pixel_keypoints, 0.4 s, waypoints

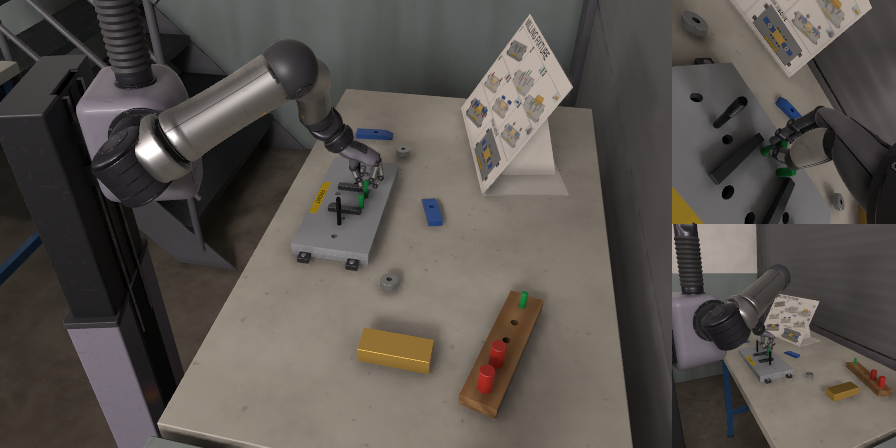R 65 -89 1354, 4 79 61, 100 1 -9, 1, tips 12 31 104, 20 43 105, 4 48 105, -8 36 46. Base. Camera 1700, -4 -79 -61

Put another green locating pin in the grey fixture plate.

R528374505525445505532445505t500515494i498495498m500489494r500499501 B500500500
